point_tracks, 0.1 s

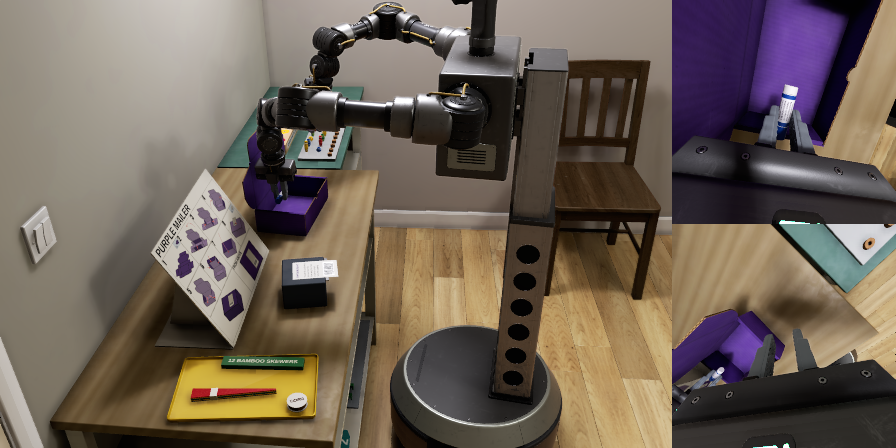R -68 -316 2171, -15 89 42, 70 -21 69, 26. L -165 -86 1958, 10 74 66, 97 7 -22, 16. Base. Camera 1015, -5 -86 -50
0: (319.6, 92.1, 2.121)
1: (309.4, 128.2, 2.156)
2: (319.3, 126.8, 2.187)
10: (273.4, 161.8, 1.879)
11: (285.7, 194.5, 1.954)
12: (274.1, 193.8, 1.962)
base: (0.000, 0.000, 0.000)

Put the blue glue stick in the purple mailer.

0: (319.6, 92.1, 2.120)
1: (309.4, 128.2, 2.155)
2: (319.3, 126.8, 2.186)
10: (274.3, 160.2, 1.886)
11: (285.9, 192.7, 1.962)
12: (275.3, 191.8, 1.970)
